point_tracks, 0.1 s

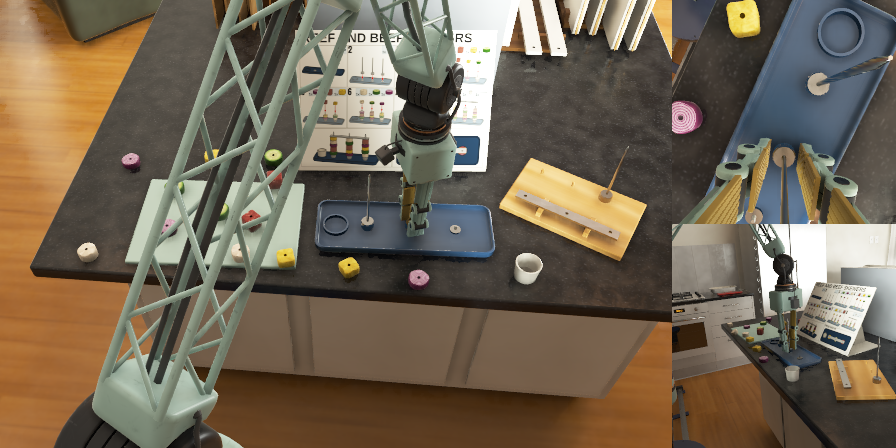R 154 -11 1293, 1 65 76, -24 -74 63, 34. Camera 1018, -1 -65 -76
0: (416.7, 175.5, 1.201)
1: (415.6, 227.2, 1.276)
2: (407.3, 207.7, 1.310)

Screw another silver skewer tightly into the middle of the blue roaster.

0: (416.4, 175.5, 1.201)
1: (419.5, 225.9, 1.278)
2: (403.4, 209.0, 1.307)
